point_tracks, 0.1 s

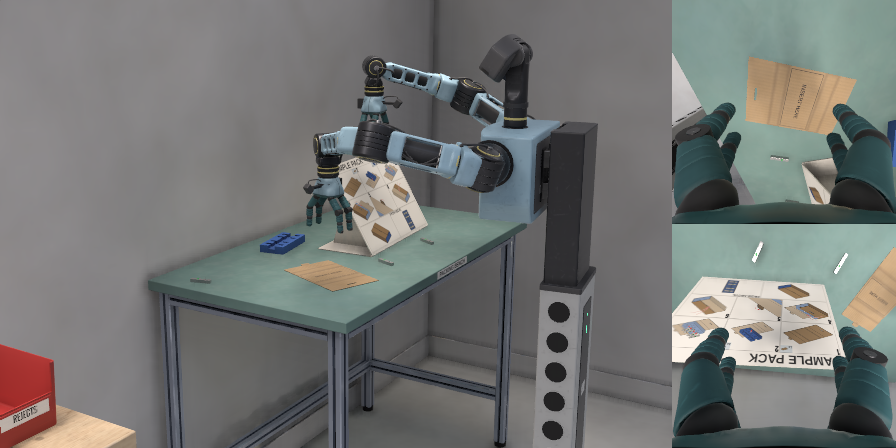R 118 -265 2945, 1 97 25, -42 23 -88, 112, tips 19 -66 131, 19 66 131, -19 66 131, -19 -66 131. L -19 -1 2628, 2 97 25, -73 -16 67, 102, tips 19 59 131, 19 -59 131, -19 -59 131, -19 59 131. Base. Camera 1684, -1 -97 -25
0: (373.1, 98.9, 2.915)
1: (381.0, 134.4, 3.003)
2: (364.6, 140.9, 2.887)
3: (0.019, -0.066, 0.131)
4: (0.019, 0.066, 0.131)
5: (-0.019, 0.066, 0.131)
6: (-0.019, -0.066, 0.131)
10: (327.4, 180.3, 2.599)
11: (312.6, 219.4, 2.669)
12: (344.4, 226.3, 2.587)
13: (0.019, 0.059, 0.131)
14: (0.019, -0.059, 0.131)
15: (-0.019, -0.059, 0.131)
16: (-0.019, 0.059, 0.131)
base: (0.000, 0.000, 0.000)

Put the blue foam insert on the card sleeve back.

0: (373.1, 98.9, 2.915)
1: (381.0, 134.5, 3.003)
2: (364.6, 140.9, 2.887)
10: (315.5, 193.7, 2.627)
11: (296.2, 233.2, 2.682)
12: (335.8, 237.8, 2.634)
